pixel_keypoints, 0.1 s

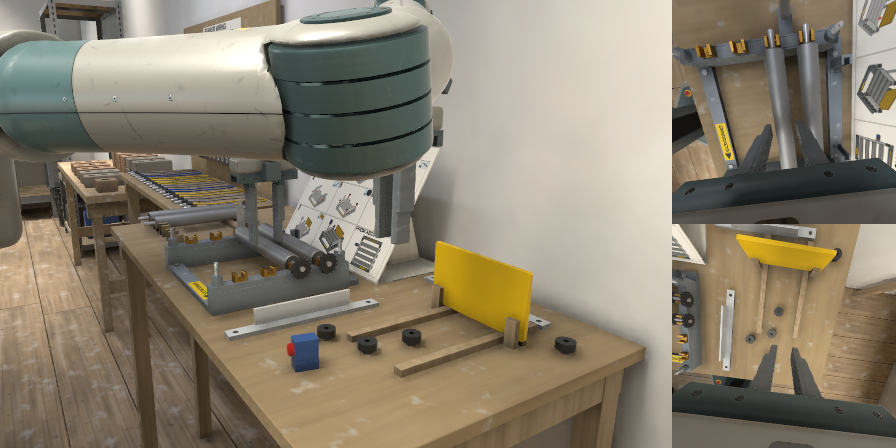R 75 10 712, -1 97 24, 52 21 -82, 26. L -145 26 1093, 0 97 24, 84 -13 53, 43. Base. Camera 375, 1 -97 -24

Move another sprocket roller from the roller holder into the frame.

R558375500 L423391505439473511410481499 B500500500
